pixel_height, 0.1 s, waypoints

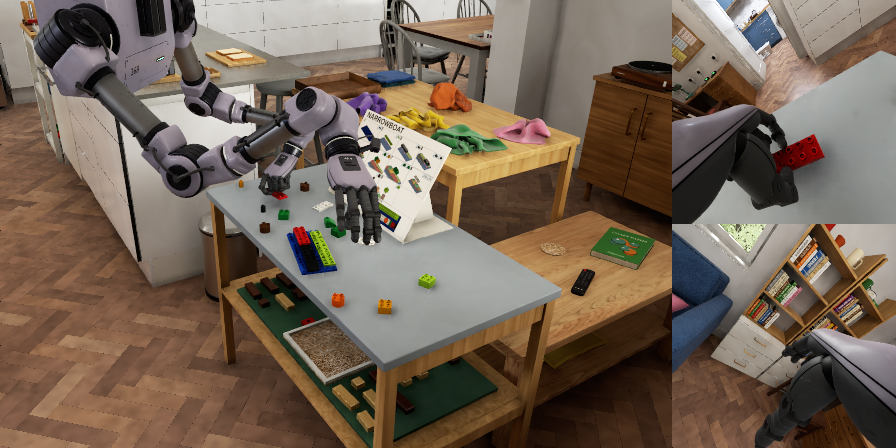R 48 528 994, -1 96 -29, 32 -27 -91, 96, tips 15 -12 123, 26 105 124, 5 106 125, -16 106 122, -40 102 103. L -184 834 1805, 1 100 0, 71 0 70, 15, tips 15 -25 108, 23 -66 109, 5 -44 65, -12 -42 58, -28 -39 52. Base. Camera 869, 0 46 89, 100 -1 0

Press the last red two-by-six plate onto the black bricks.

R359229340t500500500i500500500r500500500 L275193042500496500485t501496499i500505498m500500501r500501501l500500500 B500500500
